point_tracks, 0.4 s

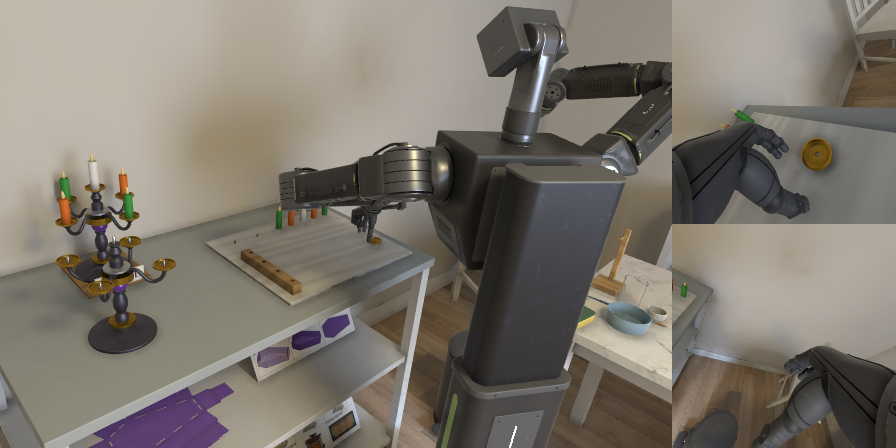R 526 -242 1500, -9 91 41, -24 -42 87, 81, tips 13 -10 103, 18 89 104, 3 90 105, -11 90 102, -24 88 86. L 90 30 1579, -9 91 41, 25 42 -87, 56, tips 13 -5 105, 20 -74 106, 5 -73 106, -8 -34 55, -18 -32 50. Base. Camera 1543, 9 -91 -42
0: (526.1, 97.9, 1.450)
1: (526.0, 144.5, 1.456)
2: (507.1, 134.8, 1.544)
3: (0.013, -0.010, 0.103)
4: (0.018, 0.089, 0.104)
5: (0.003, 0.090, 0.105)
6: (-0.011, 0.090, 0.102)
7: (-0.024, 0.088, 0.086)
10: (369.2, 196.3, 1.529)
11: (368.2, 238.3, 1.546)
12: (360.8, 227.4, 1.612)
13: (0.013, -0.005, 0.105)
14: (0.020, -0.074, 0.106)
15: (0.005, -0.073, 0.106)
16: (-0.008, -0.034, 0.055)
17: (-0.018, -0.032, 0.050)
base: (0.000, 0.000, 0.000)

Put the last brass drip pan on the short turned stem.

0: (526.4, 98.0, 1.450)
1: (526.3, 144.6, 1.456)
2: (507.3, 134.9, 1.544)
10: (379.5, 196.4, 1.555)
11: (378.7, 237.7, 1.572)
12: (371.0, 226.9, 1.638)
